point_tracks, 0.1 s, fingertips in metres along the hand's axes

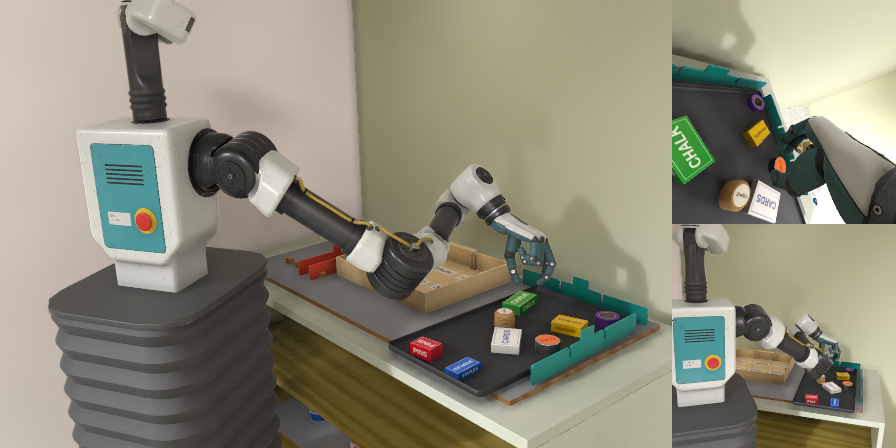R 394 112 1495, 2 100 -4, 93 -3 -38, 29, tips 15 24 124, 24 69 126, 6 69 125, -10 40 66, -21 39 59. Base. Camera 689, -6 -96 -29
0: (526.3, 219.1, 1.500)
1: (515.8, 277.9, 1.505)
2: (540.6, 277.7, 1.486)
3 thumb: (0.015, 0.024, 0.124)
4 index: (0.024, 0.069, 0.126)
5 middle: (0.006, 0.069, 0.125)
6 ring: (-0.010, 0.040, 0.066)
7 little: (-0.021, 0.039, 0.059)
base: (0.000, 0.000, 0.000)

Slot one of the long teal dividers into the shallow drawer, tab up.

0: (552.1, 228.0, 1.457)
1: (537.8, 287.7, 1.463)
2: (562.8, 289.2, 1.437)
6 ring: (-0.010, 0.040, 0.067)
7 little: (-0.021, 0.039, 0.060)
